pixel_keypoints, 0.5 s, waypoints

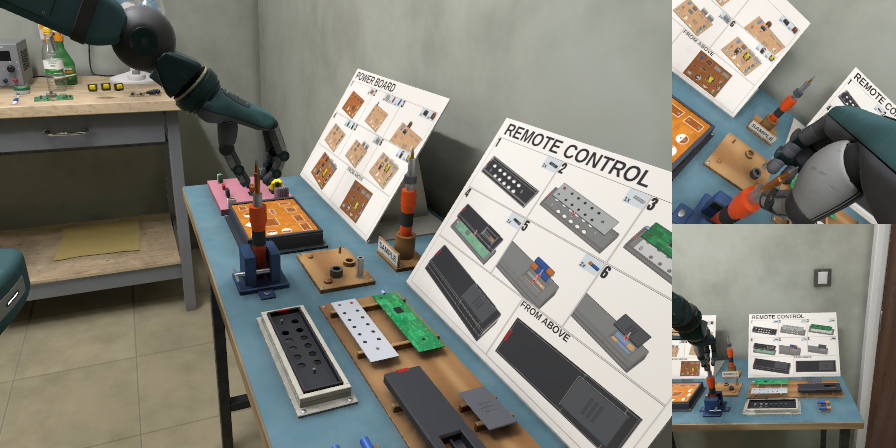R -120 -71 781, 6 88 46, 95 -19 24, 16, tips 15 32 124, 24 62 126, 6 63 125. Base. Camera 431, 2 -92 -40

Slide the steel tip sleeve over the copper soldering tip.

R408276486405405485434398488t500496500i500504500m500503501 B500500500
